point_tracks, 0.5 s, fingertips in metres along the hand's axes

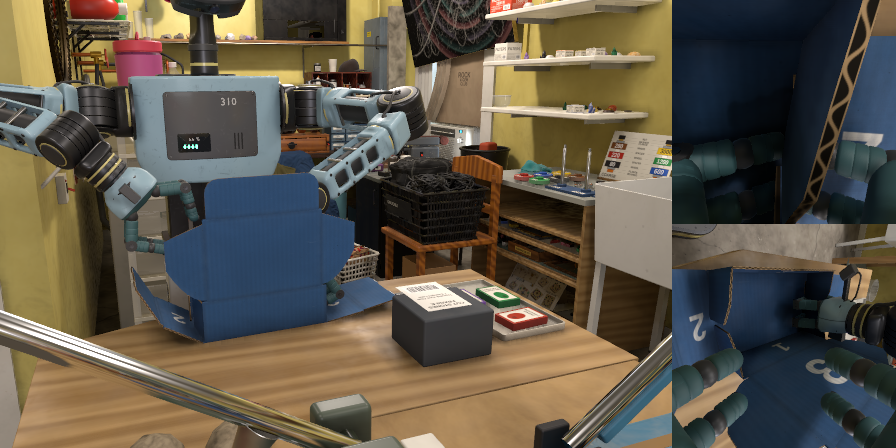R -255 16 945, 66 64 38, 65 -75 12, 54, tips 19 -35 118, 19 35 118, -19 35 118, -19 -35 118. L -49 168 1062, 2 97 24, 92 -11 37, 0, tips 18 7 106, 19 -5 106, -19 -5 105, -19 7 106. Base. Camera 1290, -1 -97 -24
0: (121.2, 184.0, 0.900)
1: (164.5, 249.8, 0.941)
2: (195.3, 216.2, 0.950)
3 thumb: (0.019, -0.035, 0.118)
4 index: (0.019, 0.035, 0.118)
5 middle: (-0.019, 0.035, 0.118)
6 ring: (-0.019, -0.035, 0.118)
10: (305.9, 251.6, 1.033)
11: (313.4, 312.9, 1.066)
12: (303.2, 314.8, 1.058)
13 thumb: (0.018, 0.007, 0.106)
14 index: (0.019, -0.005, 0.106)
15 middle: (-0.019, -0.005, 0.105)
16 ring: (-0.019, 0.007, 0.106)
base: (0.000, 0.000, 0.000)

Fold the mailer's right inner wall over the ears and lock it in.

0: (88.4, 180.6, 0.880)
1: (134.2, 247.9, 0.921)
2: (165.9, 213.4, 0.930)
3 thumb: (0.019, -0.036, 0.118)
6 ring: (-0.019, -0.035, 0.117)
10: (305.5, 257.5, 1.036)
11: (313.0, 318.5, 1.068)
12: (302.8, 320.4, 1.061)
13 thumb: (0.019, -0.005, 0.096)
14 index: (0.019, 0.012, 0.089)
15 middle: (-0.019, 0.012, 0.089)
16 ring: (-0.019, -0.012, 0.088)
